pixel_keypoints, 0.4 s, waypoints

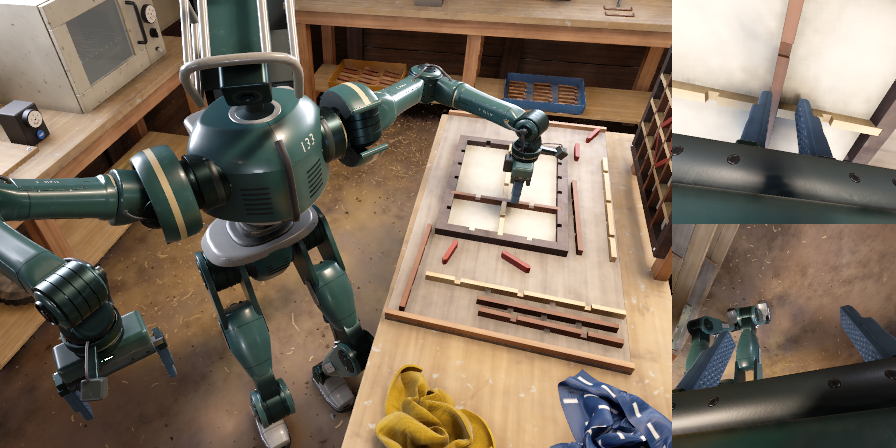R -298 237 726, 5 75 66, -85 38 -37, 110. L 474 -77 1331, 6 75 66, -31 64 -70, 26. Base. Camera 1715, -5 -74 -67

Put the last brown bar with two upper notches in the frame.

R264670500 L706438391695508396695489399 B500500500
